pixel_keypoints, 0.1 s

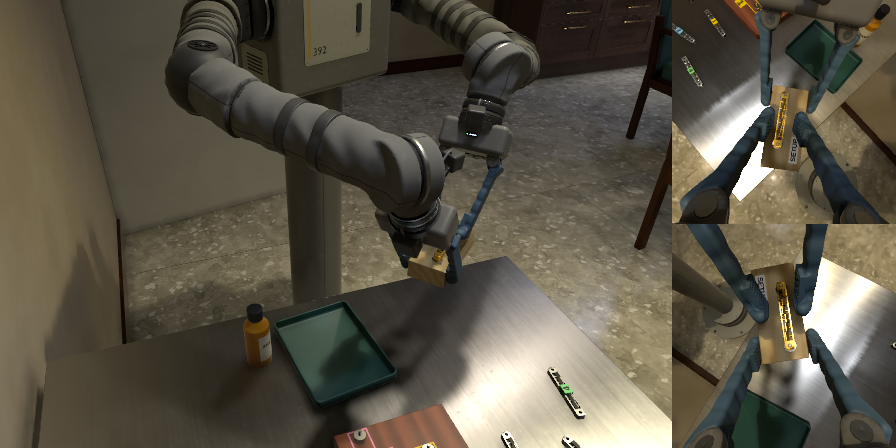R 143 59 855, 27 48 84, 85 28 -44, 59. L 173 4 863, -27 96 7, -86 -27 43, 26. Camera 623, 0 -83 -55

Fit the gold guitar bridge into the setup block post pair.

R578500499571545497612567501 L628340514592447514620458514
